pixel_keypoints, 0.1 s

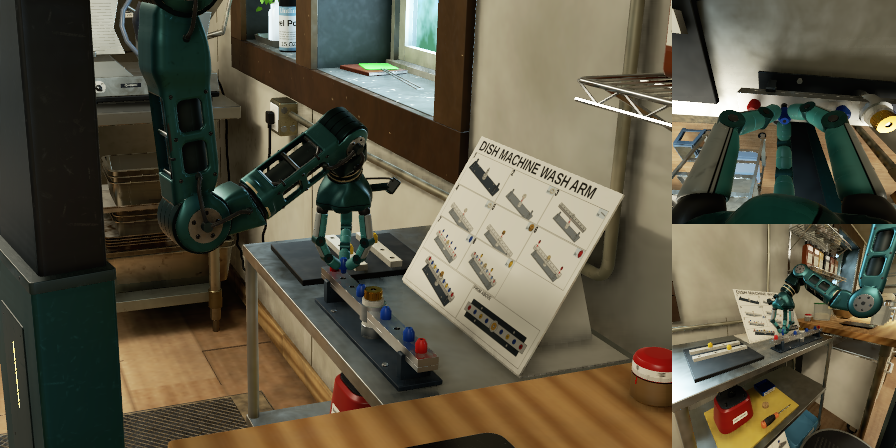R 13 60 1611, -1 95 30, -9 30 -95, 10, tips 0 -13 152, 12 7 152, -12 7 152. Base. Camera 621, 1 -96 -29

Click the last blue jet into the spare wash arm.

R507462503507561501506568504t500519488i475486482m525486482 B500500500
